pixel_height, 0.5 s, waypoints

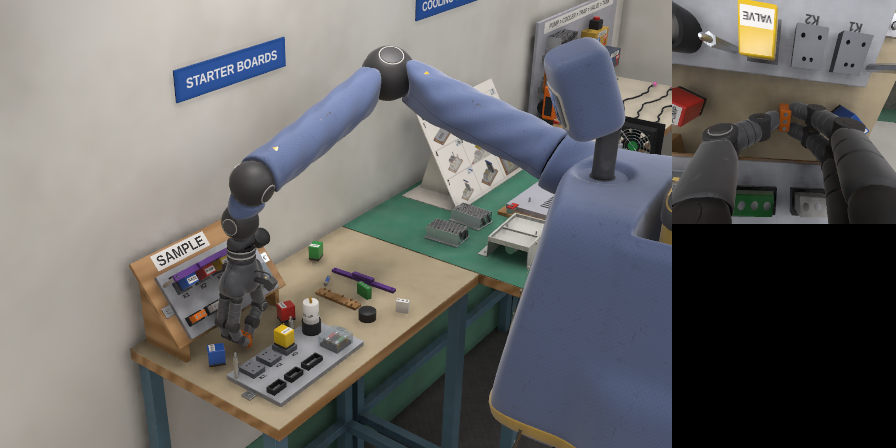R -210 1033 1553, -3 100 -4, -58 -4 -82, 7, tips 0 -15 175, 15 15 177, -15 14 178. Camera 1069, -1 45 89, 100 1 0

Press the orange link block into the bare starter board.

R247319089501467500493t500534480i500473487m500472486
